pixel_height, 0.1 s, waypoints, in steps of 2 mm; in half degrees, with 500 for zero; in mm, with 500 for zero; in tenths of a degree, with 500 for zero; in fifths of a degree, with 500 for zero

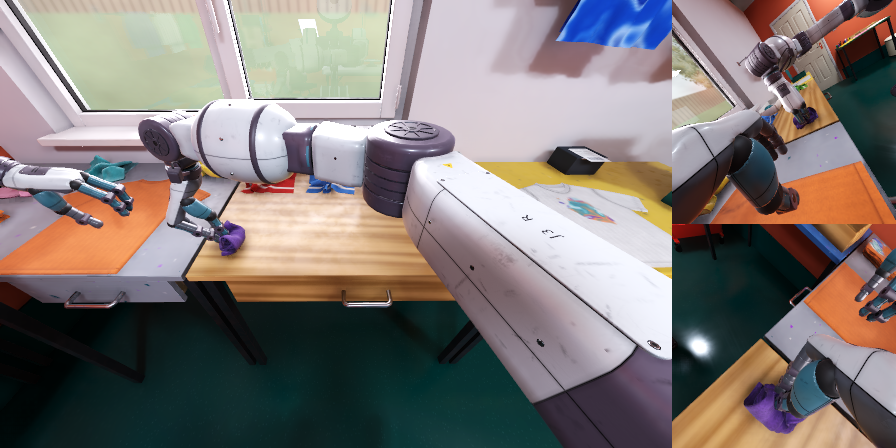R -314 417 425, 46 88 9, -87 47 -17, 0, tips 21 44 155, 30 64 155, 6 65 154. L -585 368 443, 32 94 9, -91 34 -26, 60, tips 21 -18 153, 29 -98 155, 5 -98 155. Base. Head 0 42. Camera 1221, 0 67 74, 100 0 0

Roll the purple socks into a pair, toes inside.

R214231406500500500500t502519494i500490497m500497498 L108214426500501500501t500500500i500500500m500500500 B500500500 E498501
